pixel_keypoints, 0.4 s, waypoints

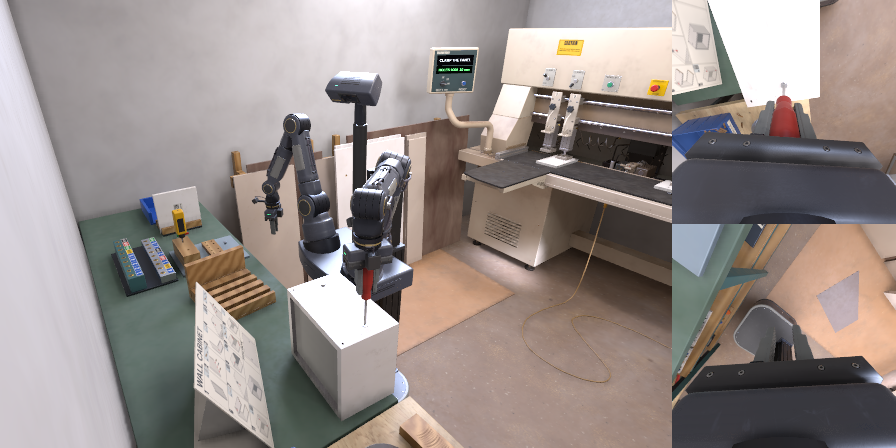R -293 30 1944, 1 90 43, 19 -43 89, 24. L 75 158 1011, 1 91 42, 95 -13 27, 27. Base. Camera 946, -1 -90 -43

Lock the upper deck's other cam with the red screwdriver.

R436473499437511500440505500 L531525495533587493525590499 B500500500
